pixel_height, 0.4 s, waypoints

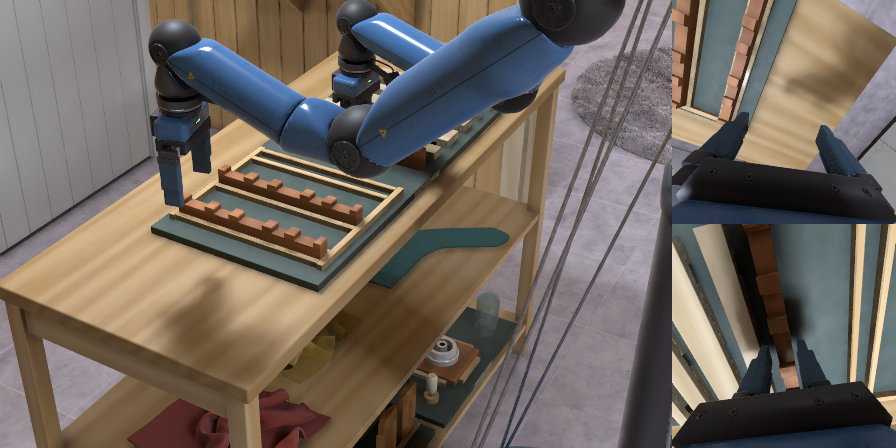R 32 941 1789, 0 100 0, -52 0 -85, 36. L -233 822 1399, 0 100 0, -30 0 -96, 94. Base. Camera 999, 0 54 84, 100 1 0

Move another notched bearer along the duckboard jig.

R355136044500500500464 B500500500
